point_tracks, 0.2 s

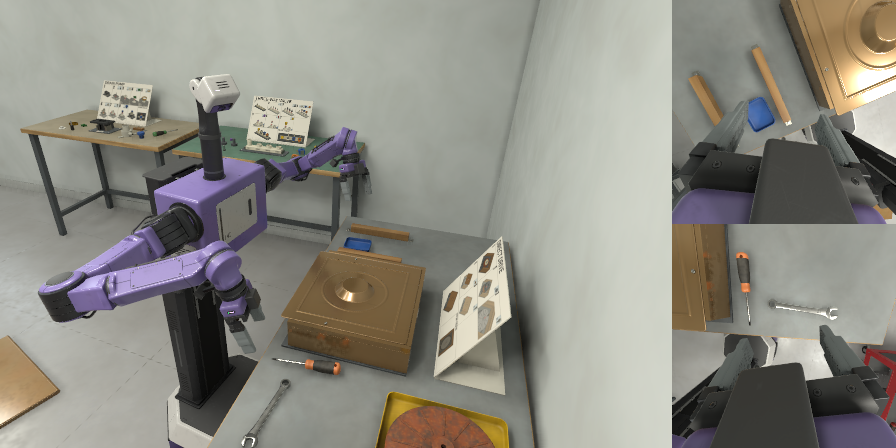R -197 257 1027, 26 83 48, -5 51 -86, 94. L 85 -111 1621, 21 96 19, -76 28 -58, 94. Base. Camera 941, 3 -88 -47
0: (233.7, 292.5, 0.969)
1: (257.7, 313.9, 1.076)
2: (247.2, 348.7, 0.979)
10: (350.9, 162.1, 1.598)
11: (346.1, 197.2, 1.588)
12: (368.3, 189.8, 1.654)
base: (0.000, 0.000, 0.000)

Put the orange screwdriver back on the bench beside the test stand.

0: (205.7, 286.9, 0.926)
1: (235.0, 310.7, 1.030)
2: (223.8, 345.5, 0.931)
10: (351.0, 162.1, 1.598)
11: (346.3, 197.2, 1.588)
12: (368.4, 189.8, 1.654)
